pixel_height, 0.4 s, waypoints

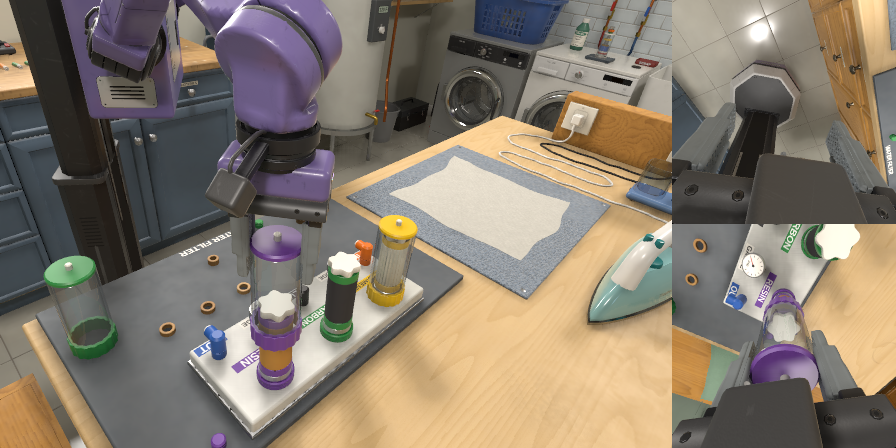R -36 286 340, 0 100 0, 100 0 -9, 55. L -61 262 1052, 0 100 0, 22 0 -98, 94. Base. Camera 509, 5 56 83, 100 -8 0

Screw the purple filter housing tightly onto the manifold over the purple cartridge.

R276302166500500500494 L300061247
